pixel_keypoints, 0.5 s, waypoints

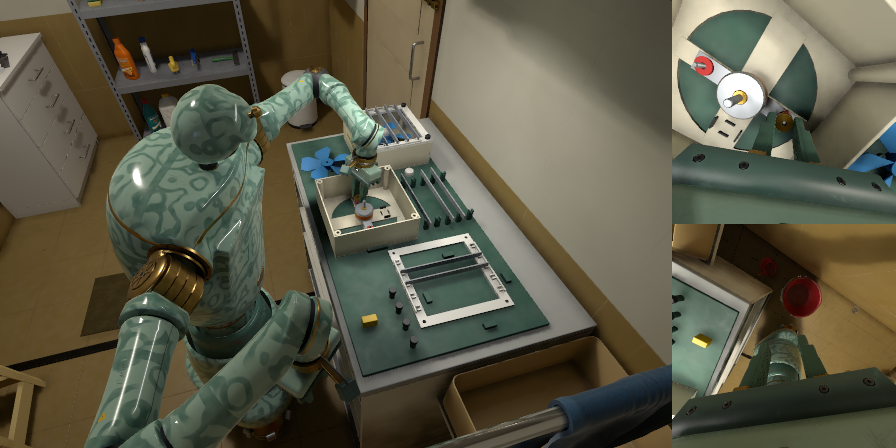R -37 275 654, 4 69 73, -53 63 -57, 38. L 69 -85 1154, -7 74 67, -60 -57 56, 23. Base. Camera 1659, -4 -68 -73

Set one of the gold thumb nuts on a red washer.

R471690500 L526407500516449503527464497 B499500500
